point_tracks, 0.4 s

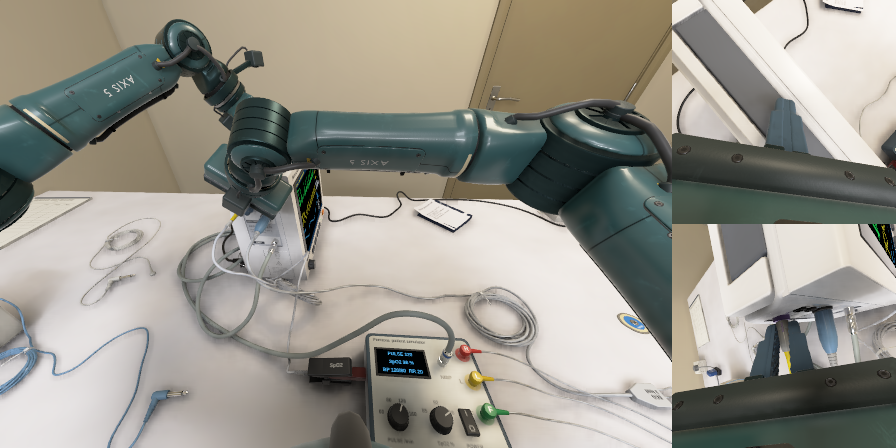R -168 -34 419, -44 26 86, 82 51 27, 12. L -126 -170 504, 49 44 75, 56 50 -66, 0. Base. Camera 422, 0 -83 -56
0: (251.1, 175.6, 0.317)
1: (234.0, 199.7, 0.415)
2: (250.3, 209.1, 0.424)
10: (231.7, 98.8, 0.414)
11: (279.2, 146.4, 0.498)
12: (275.6, 143.8, 0.511)
base: (0.000, 0.000, 0.000)

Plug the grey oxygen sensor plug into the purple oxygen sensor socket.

0: (251.5, 175.3, 0.318)
1: (230.7, 197.7, 0.415)
2: (254.0, 211.3, 0.427)
10: (235.5, 107.3, 0.425)
11: (280.4, 154.1, 0.507)
12: (276.8, 151.4, 0.521)
